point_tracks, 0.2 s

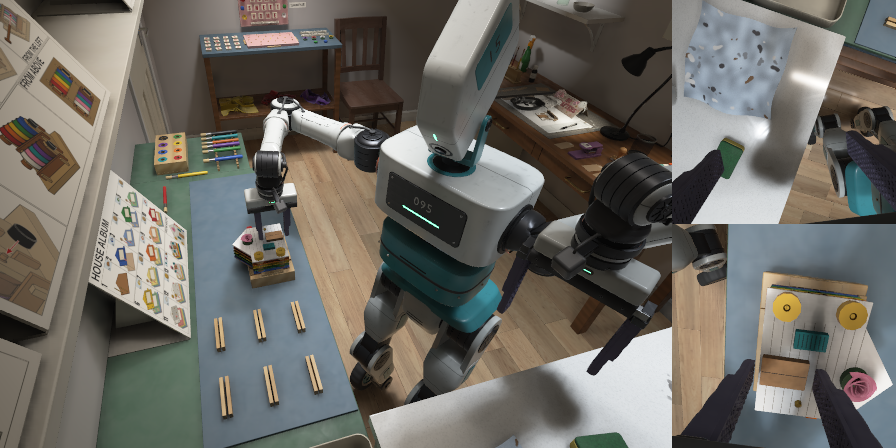R -177 24 1176, -7 64 76, -96 16 -22, 61. L 311 159 607, -3 76 65, -68 -49 54, 128. Base. Camera 912, 3 -76 -65
0: (270.4, 202.8, 1.084)
1: (286.8, 229.3, 1.184)
2: (258.3, 233.9, 1.167)
10: (581.6, 276.3, 0.529)
11: (501.8, 301.1, 0.647)
12: (598.9, 365.5, 0.567)
base: (0.000, 0.000, 0.000)

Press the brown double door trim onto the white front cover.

0: (270.4, 202.5, 1.083)
1: (286.8, 229.0, 1.184)
2: (258.2, 233.6, 1.166)
10: (581.4, 276.6, 0.529)
11: (501.7, 301.3, 0.647)
12: (598.7, 365.7, 0.567)
